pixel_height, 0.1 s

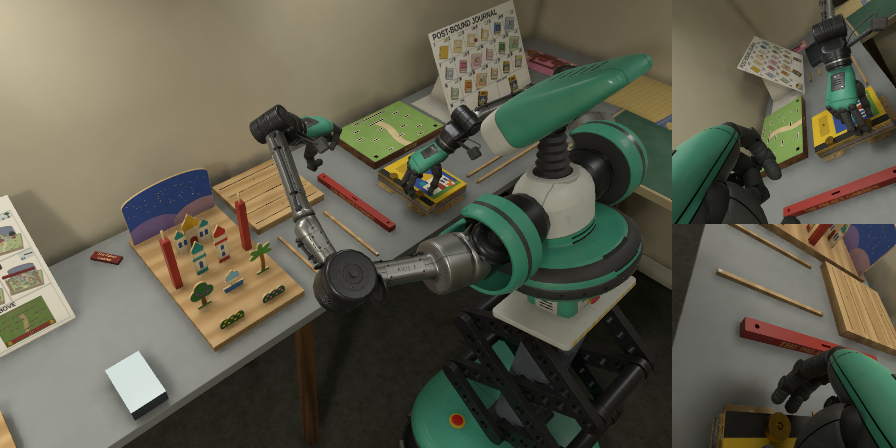R 224 941 1132, 1 100 0, -97 1 -24, 36, tips 15 22 124, 24 72 126, 6 72 125, -10 40 66, -22 40 60. L -26 730 997, 15 97 22, -57 26 -78, 20, tips 17 -22 107, 17 -71 107, 7 -43 75, -9 -40 66, -21 -39 59. Base. Camera 992, 0 68 73, 100 0 0

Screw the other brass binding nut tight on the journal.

R420191047500480501501t500500500i500501500m500500500r500500500l500500500 L325157262500500500501t500500500i500500500m500500500r500500500l500500500 B500500500
